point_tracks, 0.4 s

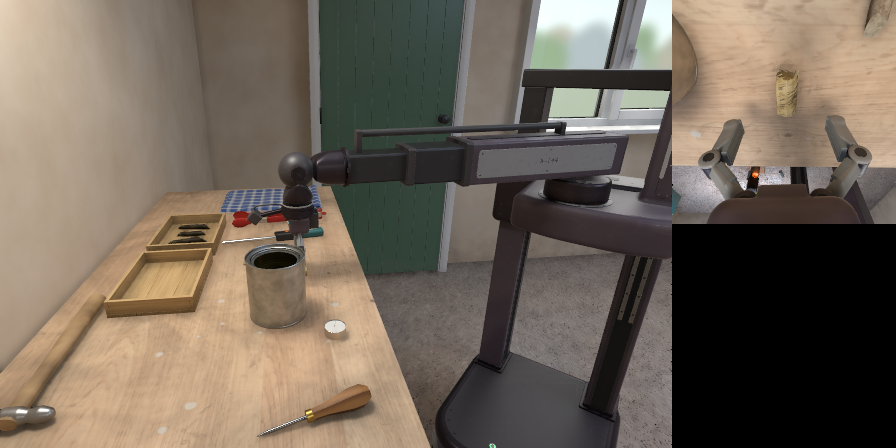R -80 73 893, 1 93 36, -18 -35 92, 70. Camera 1323, 0 -93 -37
0: (296.6, 204.3, 0.849)
1: (300.9, 265.2, 0.852)
2: (296.9, 247.6, 0.934)

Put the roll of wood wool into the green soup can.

0: (297.2, 218.2, 0.861)
1: (301.4, 278.2, 0.863)
2: (297.5, 259.7, 0.946)
